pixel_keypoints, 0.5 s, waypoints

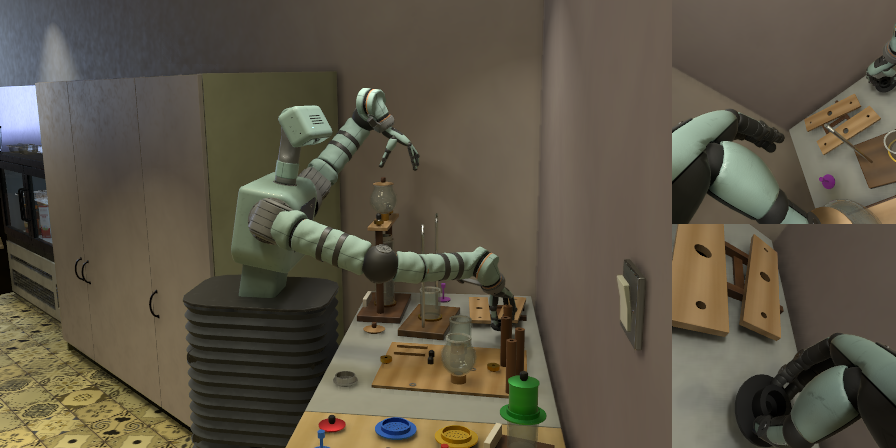R 449 262 1923, 3 98 19, 79 -14 60, 25, tips 13 19 104, 18 57 105, 3 57 105. L 183 -170 2076, -9 98 20, -100 -7 -6, 81, tips 13 10 103, 18 -89 104, 3 -90 105. Base. Camera 697, -3 -98 -20

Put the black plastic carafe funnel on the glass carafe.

R648537496646604496649599496t501509498i499494498m500497499 L565351500544410500578414500
